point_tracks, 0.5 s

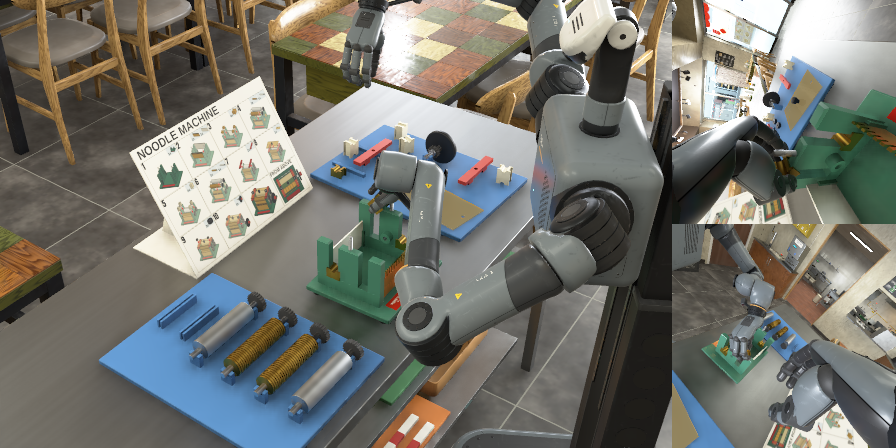R 69 -320 1846, 1 81 59, -42 54 -73, 32, tips 16 23 124, 26 71 125, 6 71 125, -15 71 121. L 91 -42 1814, -45 50 74, -55 50 -67, 19, tips 16 -29 123, 25 -64 124, 6 -65 124, -14 -61 121. Base. Camera 1172, 0 -81 -59
0: (368.1, 21.8, 1.775)
1: (371.9, 69.6, 1.865)
2: (362.5, 79.5, 1.827)
3: (0.016, 0.023, 0.124)
4: (0.026, 0.071, 0.125)
5: (0.006, 0.071, 0.125)
6: (-0.015, 0.071, 0.121)
10: (407.0, 172.2, 1.725)
11: (373.3, 207.5, 1.801)
12: (382.7, 198.5, 1.827)
13: (0.016, -0.029, 0.123)
14: (0.025, -0.064, 0.124)
15: (0.006, -0.065, 0.124)
16: (-0.014, -0.061, 0.121)
base: (0.000, 0.000, 0.000)

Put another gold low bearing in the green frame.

0: (368.3, 21.8, 1.775)
1: (372.1, 69.4, 1.865)
2: (362.6, 79.4, 1.827)
10: (400.2, 162.7, 1.720)
11: (374.6, 202.1, 1.799)
12: (380.4, 196.4, 1.816)
13: (0.018, -0.041, 0.120)
14: (0.025, -0.059, 0.123)
15: (0.006, -0.062, 0.123)
base: (0.000, 0.000, -0.001)
